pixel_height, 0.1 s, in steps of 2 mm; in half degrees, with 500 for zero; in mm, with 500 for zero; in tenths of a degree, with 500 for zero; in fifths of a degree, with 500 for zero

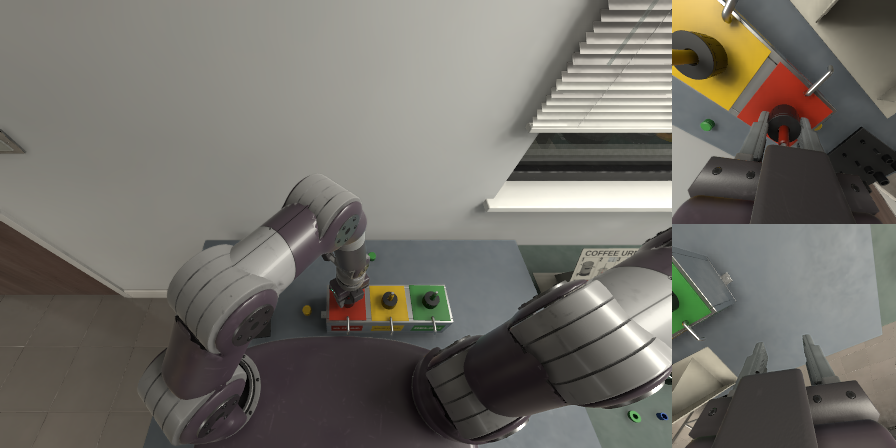R 438 753 164, 1 100 1, 96 0 -28, 52. L 33 807 307, -1 100 0, -86 -1 -51, 42. Base. Head 0 55. Camera 1736, 0 82 57, 100 0 0

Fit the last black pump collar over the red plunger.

R515345492500500500500 L348297464499556498495 B500500500 E501500
